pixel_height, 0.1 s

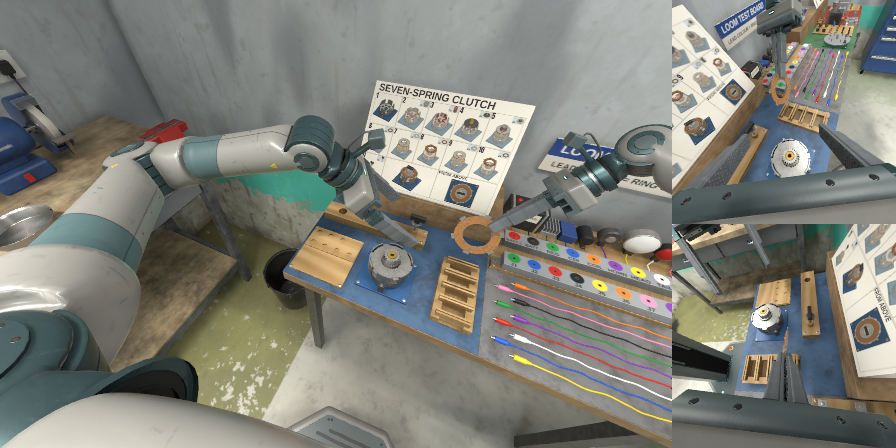R 367 447 405, -62 78 5, 47 32 82, 2. L 141 408 394, 70 71 6, 8 0 -100, 126. Base. Camera 632, 0 74 68, 100 0 0

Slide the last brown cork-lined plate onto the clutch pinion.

R492219205482506516498 L400216224 B500500500
